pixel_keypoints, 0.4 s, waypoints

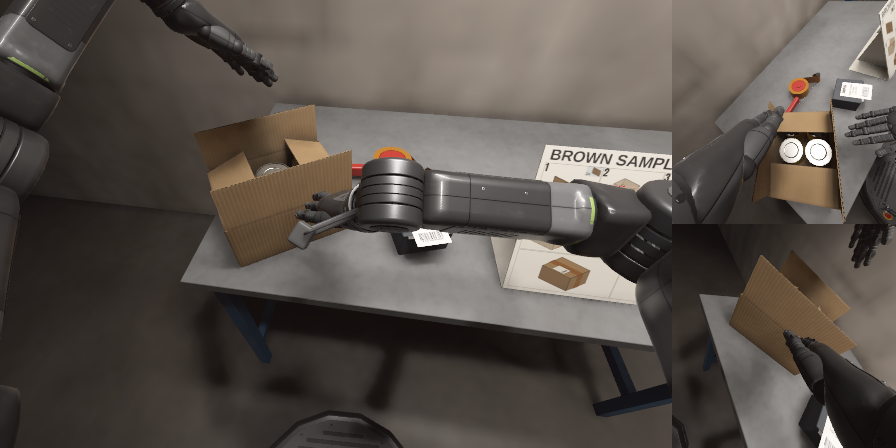R 2 36 535, 2 66 75, -47 -66 59, 28, tips 55 104 74, 26 141 101, 4 155 100, -17 142 101, -40 123 85. L -180 -217 518, 4 87 49, -57 42 -70, 28, tips 55 -104 74, 27 -144 97, 4 -150 106, -18 -145 98, -40 -123 85. Base. Head 5 47. Camera 598, 0 -64 -77

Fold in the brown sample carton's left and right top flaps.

R508432464516523474501501466t501500500i500502497m501499502r500503495l500500500 L371236542390348610410335569t500500500i500500499m500497496r500501500l500500500 B500500500
